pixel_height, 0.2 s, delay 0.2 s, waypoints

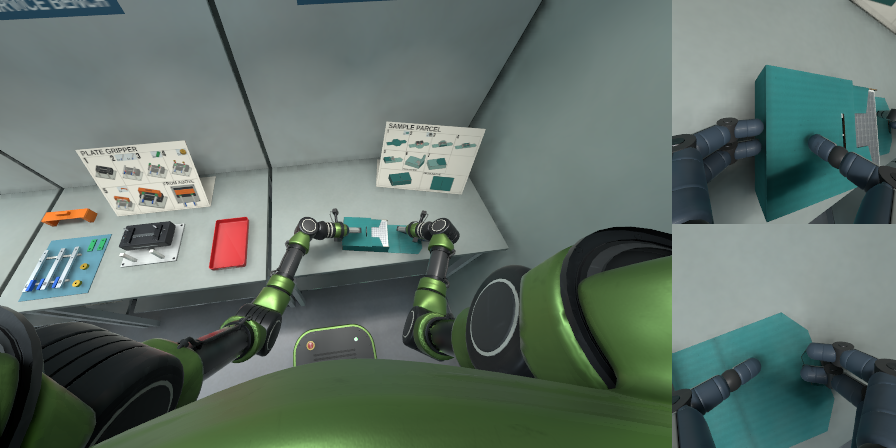R 340 884 453, 18 92 34, 94 -6 -33, 40, tips 0 -31 130, 12 30 131, -12 23 129. L 52 849 449, 41 82 39, 91 -38 -15, 43, tips 0 32 129, 12 -28 131, -12 -29 131. Base. Camera 891, 0 87 50, 100 0 0

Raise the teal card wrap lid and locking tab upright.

R416233013500500500502t500500500i500500500m500504501 L347231042501500500498t500500501i500500500m500502500 B500500500
